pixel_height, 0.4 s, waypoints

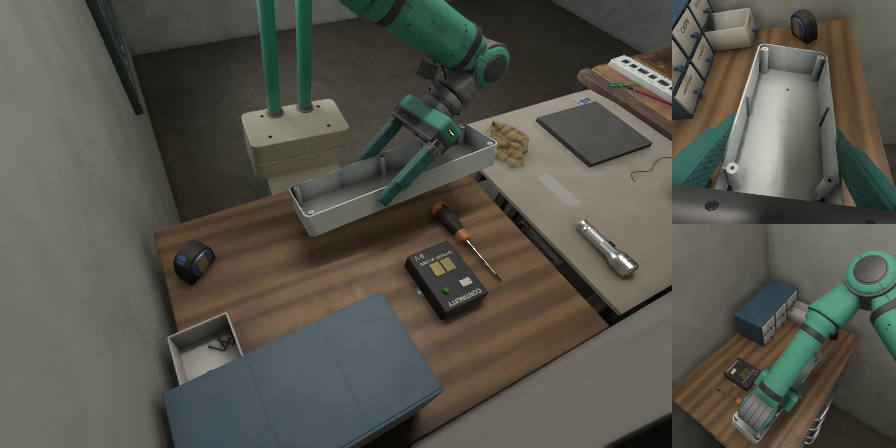R 92 501 477, -63 64 -45, -38 26 89, 102. Camera 613, 5 80 60, 100 -6 0

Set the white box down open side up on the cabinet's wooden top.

R369187064521496521494
